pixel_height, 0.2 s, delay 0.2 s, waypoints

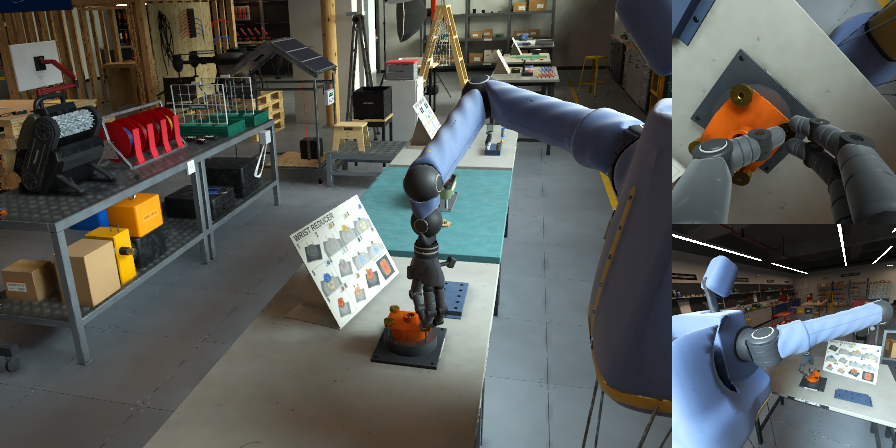R 192 765 1403, -1 100 0, 36 1 -93, 2, tips 0 -10 171, 15 16 176, -15 14 176. Base. Camera 871, -2 33 94, 100 5 0

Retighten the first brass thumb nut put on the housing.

R425319101500500500517t500488504i500505501m500505500 B500500500
